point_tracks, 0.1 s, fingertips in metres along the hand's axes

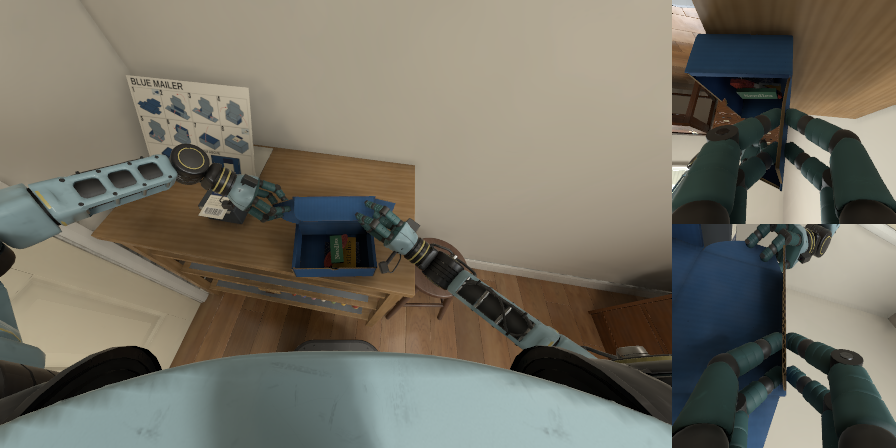R 69 -29 536, -79 -61 11, 0 -19 -98, 0, tips 19 -6 130, 19 7 130, -19 7 130, -19 -6 130. L -139 -39 584, 75 37 55, 1 -83 55, 0, tips 19 6 130, 19 -7 131, -19 -7 131, -19 6 130. Base. Head 0 58. Camera 1426, 0 -53 -85
0: (405.0, 241.9, 0.523)
1: (363.3, 211.9, 0.546)
2: (364.4, 209.9, 0.527)
3 thumb: (0.019, -0.006, 0.130)
4 index: (0.019, 0.007, 0.130)
5 middle: (-0.019, 0.007, 0.130)
6 ring: (-0.019, -0.006, 0.130)
10: (235.9, 186.7, 0.518)
11: (282.0, 204.9, 0.590)
12: (281.0, 211.0, 0.579)
13 thumb: (0.019, 0.006, 0.130)
14 index: (0.019, -0.007, 0.131)
15 middle: (-0.019, -0.007, 0.131)
16 ring: (-0.019, 0.006, 0.130)
base: (0.000, 0.000, 0.000)
head: (0.000, 1.012)

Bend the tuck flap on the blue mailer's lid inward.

0: (412.8, 232.9, 0.472)
1: (364.5, 210.3, 0.527)
2: (365.4, 204.3, 0.512)
3 thumb: (0.019, 0.009, 0.122)
4 index: (0.019, -0.020, 0.113)
5 middle: (-0.019, -0.019, 0.113)
6 ring: (-0.019, 0.019, 0.114)
10: (236.0, 186.6, 0.517)
11: (282.1, 204.9, 0.589)
12: (281.0, 211.0, 0.578)
13 thumb: (0.019, -0.010, 0.121)
14 index: (0.019, 0.020, 0.114)
15 middle: (-0.019, 0.020, 0.114)
16 ring: (-0.019, -0.018, 0.115)
